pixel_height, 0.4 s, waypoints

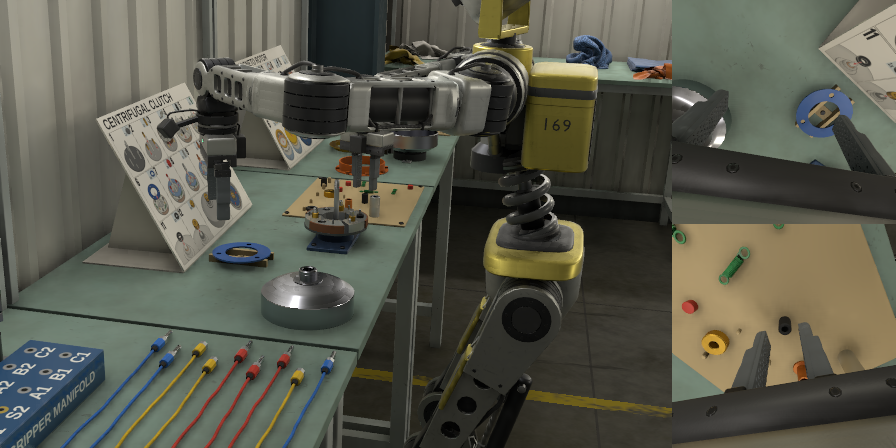R 78 514 1889, 0 100 0, 82 0 -58, 31. L -185 424 1414, 0 100 0, -25 0 97, 110. Base. Camera 560, 1 31 95, 100 -3 0

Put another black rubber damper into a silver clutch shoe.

R364189030501500499500 B500500500
